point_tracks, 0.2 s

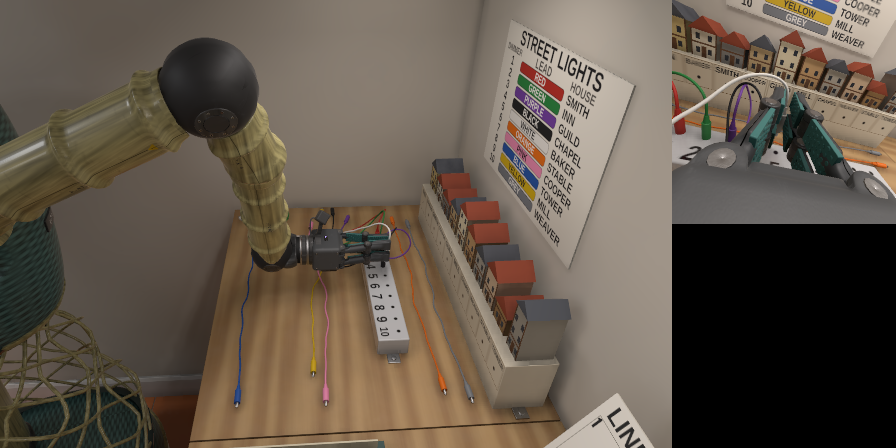R 96 50 1021, 100 -3 7, 7 56 -83, 9. Base. Camera 718, 1 -83 -55
0: (323.7, 248.3, 1.013)
1: (379.1, 242.5, 1.033)
2: (381.2, 250.8, 1.009)
base: (0.000, 0.000, 0.000)

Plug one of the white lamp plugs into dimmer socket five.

0: (322.9, 251.5, 1.019)
1: (378.2, 246.7, 1.036)
2: (379.7, 252.5, 1.019)
